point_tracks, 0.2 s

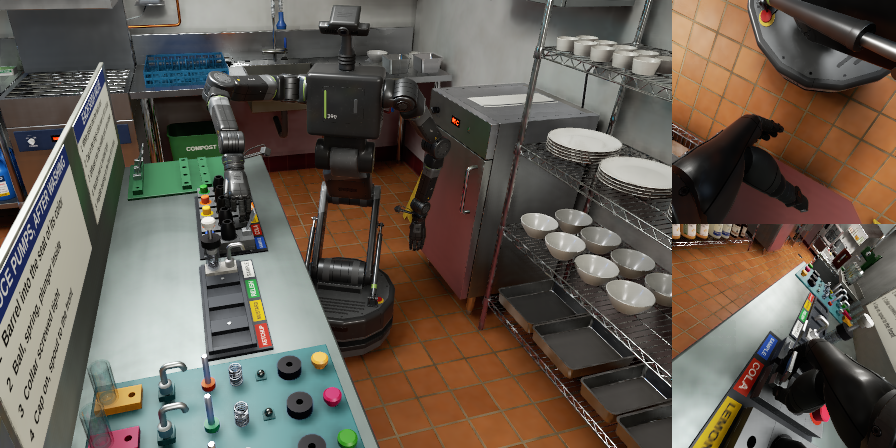R -282 -25 1523, -7 87 49, 31 49 -82, 14, tips 15 33 124, 24 63 125, 6 62 125, -10 43 56, -22 42 51. L 377 62 2461, 10 23 97, 12 -97 22, 96, tips 15 12 123, 21 -106 124, 4 -106 125, -13 -107 122, -28 -104 102. Base. Camera 1705, 2 -87 -50
0: (241.3, 178.5, 1.464)
1: (241.2, 212.0, 1.537)
2: (243.0, 217.3, 1.509)
3: (0.015, 0.033, 0.124)
4: (0.024, 0.063, 0.125)
5: (0.006, 0.062, 0.125)
6: (-0.010, 0.043, 0.056)
7: (-0.022, 0.042, 0.051)
10: (413.2, 230.2, 2.345)
11: (413.1, 224.1, 2.474)
12: (411.0, 247.2, 2.448)
13: (0.015, 0.012, 0.123)
14: (0.021, -0.106, 0.124)
15: (0.004, -0.106, 0.125)
16: (-0.013, -0.107, 0.122)
17: (-0.028, -0.104, 0.102)
base: (0.000, 0.000, 0.000)

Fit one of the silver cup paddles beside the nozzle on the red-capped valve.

0: (241.0, 177.3, 1.463)
1: (241.2, 212.0, 1.529)
2: (242.3, 215.2, 1.513)
3: (0.017, 0.048, 0.119)
4: (0.022, 0.056, 0.123)
5: (0.006, 0.055, 0.123)
7: (-0.021, 0.041, 0.052)
10: (413.2, 230.2, 2.345)
11: (413.1, 224.1, 2.474)
12: (411.0, 247.2, 2.449)
